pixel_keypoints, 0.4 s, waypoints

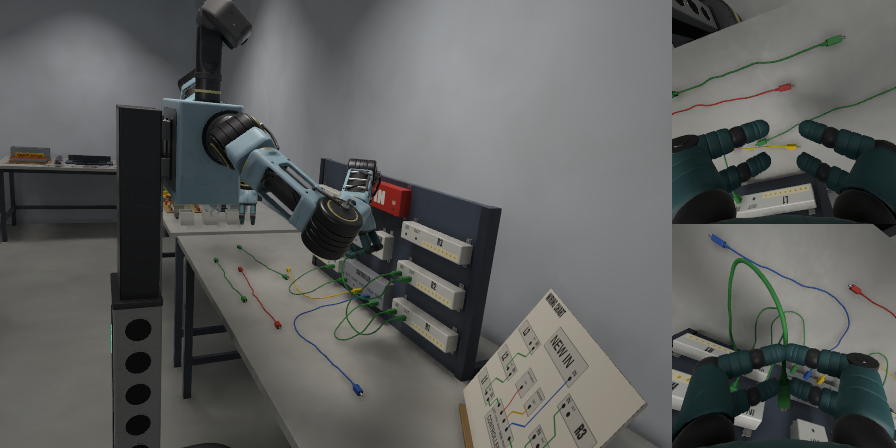R 48 90 1212, -6 96 26, -80 -21 57, 0, tips 19 -5 109, 19 6 110, -19 11 107, -19 -11 107. L -315 6 1709, -7 97 22, -15 -23 96, 24, tips 19 20 109, 19 -20 109, -19 -20 109, -19 20 109. Base. Camera 589, 9 -97 -22

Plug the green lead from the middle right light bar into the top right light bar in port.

R544457525543526521539523525t500516484i500477474m500480480r500520481 L412451500411499497411502503t500500500i500500500m500499500r500501500 B500500500
